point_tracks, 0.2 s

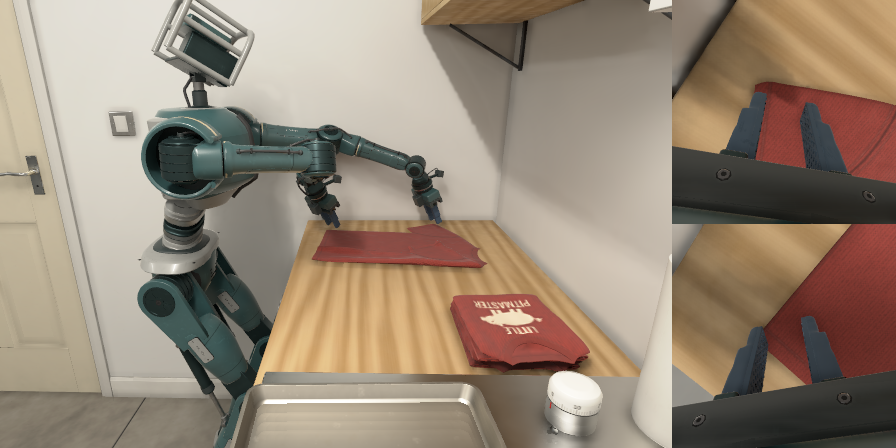R -12 -5 1468, 36 70 61, 70 23 -68, 31. L 347 -20 1504, 40 81 43, 35 30 -89, 32. Base. Camera 1329, -1 -95 -32
0: (318.1, 195.4, 1.395)
1: (326.3, 219.8, 1.486)
2: (336.8, 223.2, 1.451)
10: (423.2, 188.4, 1.453)
11: (438.0, 219.4, 1.481)
12: (429.9, 215.1, 1.527)
base: (0.000, 0.000, 0.000)

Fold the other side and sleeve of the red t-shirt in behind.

0: (318.2, 196.7, 1.398)
1: (326.4, 220.9, 1.489)
2: (336.8, 224.4, 1.455)
10: (422.9, 189.7, 1.455)
11: (437.8, 220.7, 1.484)
12: (429.7, 216.4, 1.530)
